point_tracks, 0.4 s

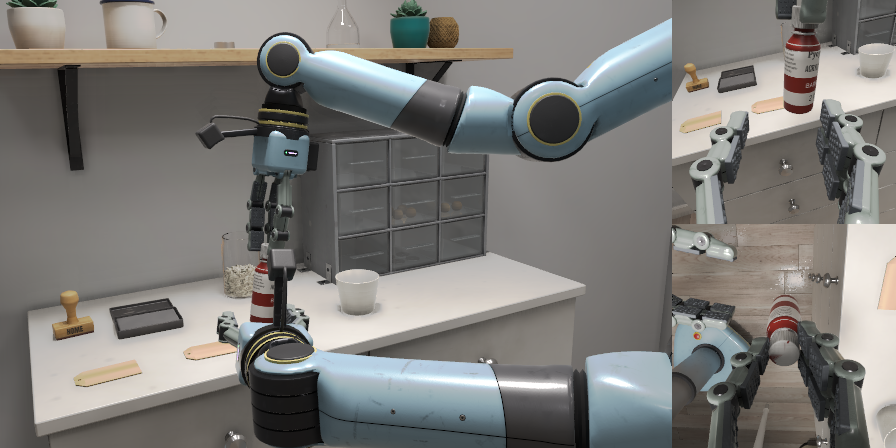R -84 30 771, -11 99 10, -47 -14 87, 23. L -91 115 709, -25 -10 96, 96 9 26, 56. Camera 413, -3 -97 -23
0: (278.9, 152.1, 0.759)
1: (276.0, 249.1, 0.752)
2: (263.2, 243.4, 0.789)
10: (272.5, 352.8, 0.593)
11: (288.7, 322.8, 0.718)
12: (224.5, 319.7, 0.699)

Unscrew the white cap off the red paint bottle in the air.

0: (266.6, 153.0, 0.741)
1: (260.3, 250.9, 0.742)
2: (255.5, 248.2, 0.760)
10: (275.0, 357.0, 0.594)
11: (288.7, 324.9, 0.720)
12: (224.5, 323.5, 0.699)
